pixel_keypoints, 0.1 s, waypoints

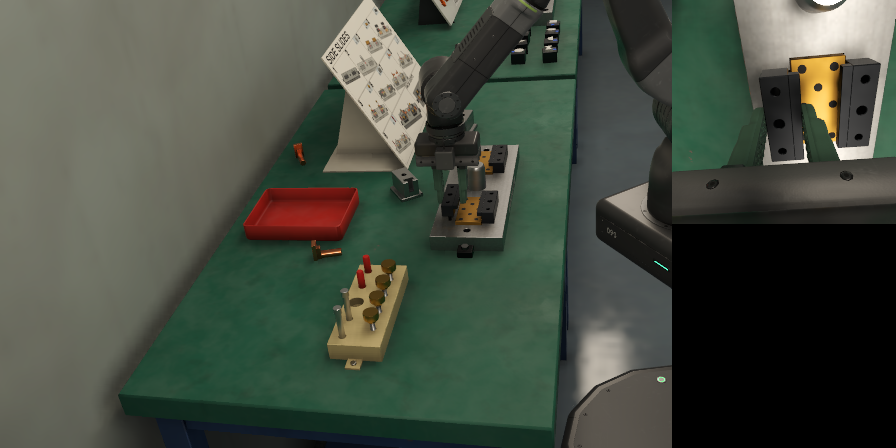R 214 -52 1537, 15 85 51, 95 1 -30, 30. Base. Camera 830, -15 -85 -51

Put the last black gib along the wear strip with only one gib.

R609373502610460499621460504
